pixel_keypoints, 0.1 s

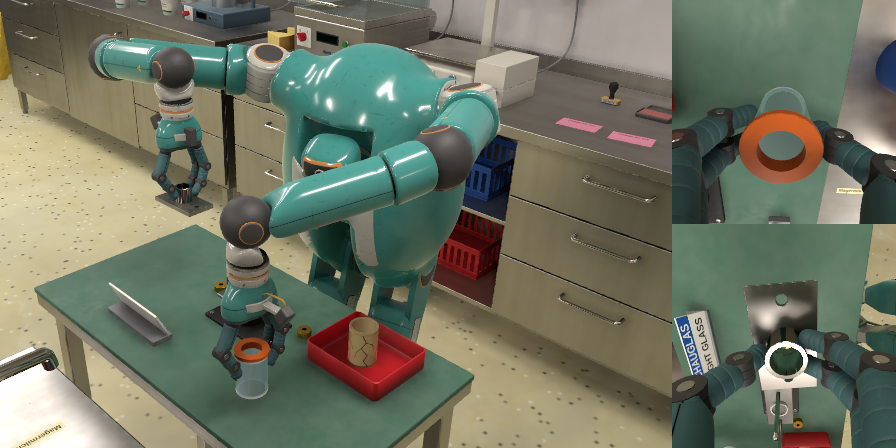R -291 -65 1352, -3 89 46, 68 -32 66, 23, tips 0 -20 145, 12 20 146, -12 19 146. L -127 206 1066, -3 89 46, -68 32 -66, 40, tips 0 29 145, 12 -28 147, -12 -29 146. Base. Camera 763, 3 -89 -46

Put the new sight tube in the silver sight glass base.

R343357500341450503353443496t500518492i500484494m500485494 L412549515402661519425642510t500486496i500512497m500512497 B500500500
